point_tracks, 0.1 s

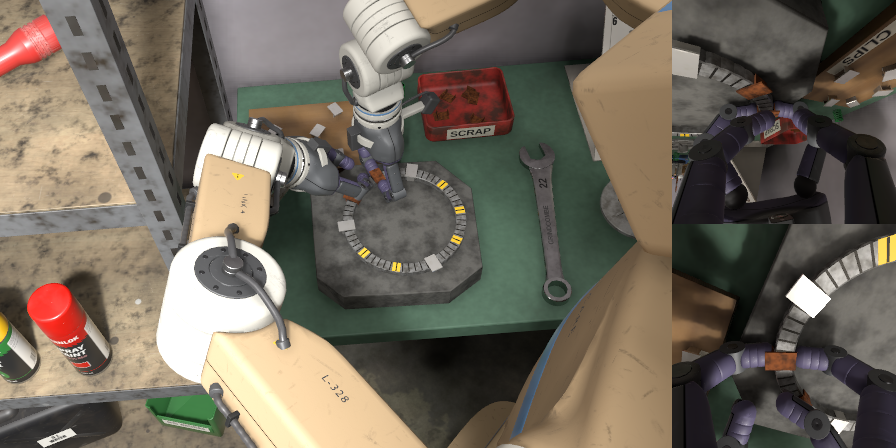R 60 -56 1070, 6 55 83, 43 74 -52, 11, tips 0 -15 129, 0 14 127. L 23 -72 1037, 52 0 85, -63 -68 38, 14, tips 0 15 146, 0 -15 147. Base. Camera 896, -6 -55 -83
0: (376.8, 126.3, 0.970)
1: (372.8, 174.9, 1.078)
2: (383.3, 191.0, 1.062)
3: (0.000, -0.015, 0.129)
4: (0.000, 0.014, 0.127)
10: (302.7, 164.0, 0.934)
11: (344.3, 161.8, 1.043)
12: (360.3, 178.2, 1.030)
13: (0.000, 0.015, 0.146)
14: (0.000, -0.015, 0.147)
base: (0.000, 0.000, 0.000)

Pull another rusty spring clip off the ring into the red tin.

0: (377.1, 126.9, 0.971)
1: (375.0, 178.4, 1.076)
2: (381.6, 188.5, 1.065)
3: (0.000, -0.001, 0.120)
4: (0.000, -0.005, 0.118)
10: (302.7, 165.7, 0.937)
11: (344.1, 163.4, 1.046)
12: (360.1, 179.9, 1.033)
